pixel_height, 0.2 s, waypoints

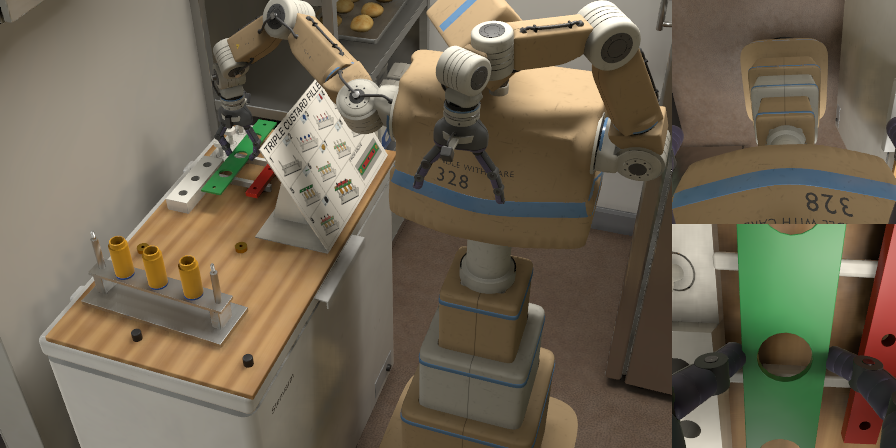R -315 1308 1940, 0 100 1, 93 1 -36, 48, tips 0 -32 146, 0 32 146. L 168 955 1275, 0 100 0, -93 0 36, 126, tips 0 75 146, 0 -74 147. Base. Camera 1390, -3 63 78, 100 5 0

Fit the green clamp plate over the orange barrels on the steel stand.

R233147114499490500485t500523493i500467489 L458188435500500500500 B500500500
